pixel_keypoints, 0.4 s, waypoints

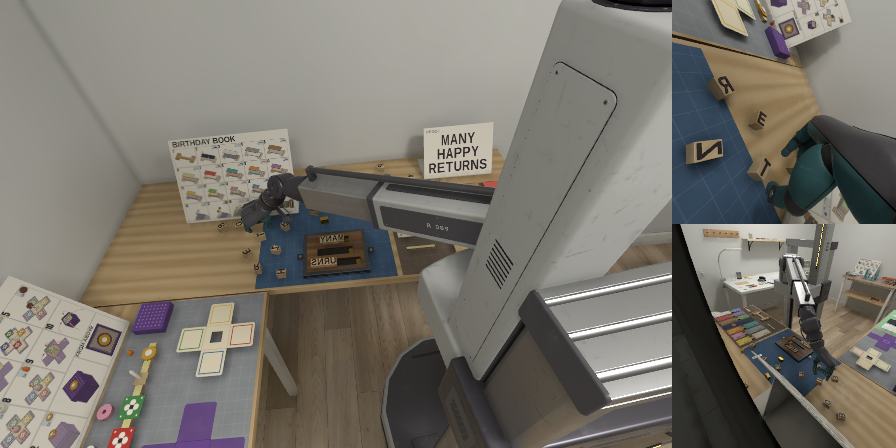R -262 14 1113, -4 39 92, -94 30 -17, 21, tips 15 20 122, 15 75 123, 6 36 87, -8 31 79, -18 32 71. Base. Camera 848, -8 -69 -72

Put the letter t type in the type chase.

R416487508427507507418510508t500500500i499500500m500500499r500500500l500500501 B500500500
